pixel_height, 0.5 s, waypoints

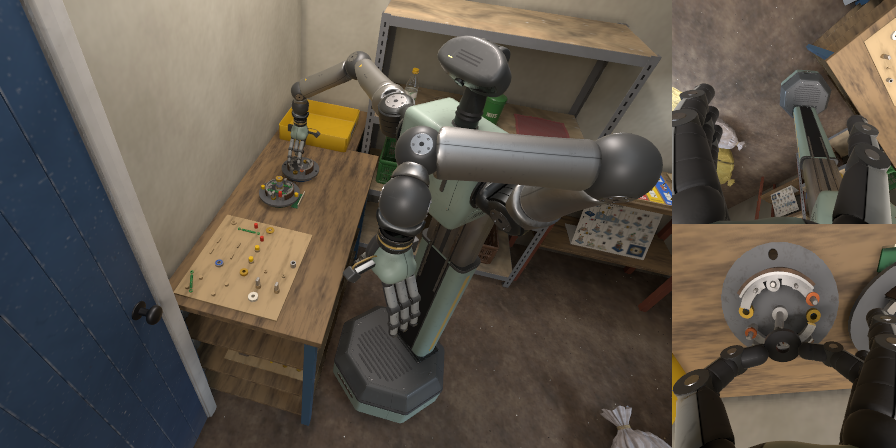R -91 1007 1506, 1 100 0, -27 0 -96, 27, tips 0 -24 129, 23 84 143, 0 21 130, -23 83 143. L 130 588 420, 0 100 0, -51 0 86, 126, tips 0 76 145, 23 -74 147, 0 -74 147, -23 -74 147. Base. Camera 1135, 6 70 71, 100 -8 0

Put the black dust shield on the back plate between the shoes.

R300151122501501501486t500503499i500500500m500494498r500500500 L379293546500500500500 B500500500
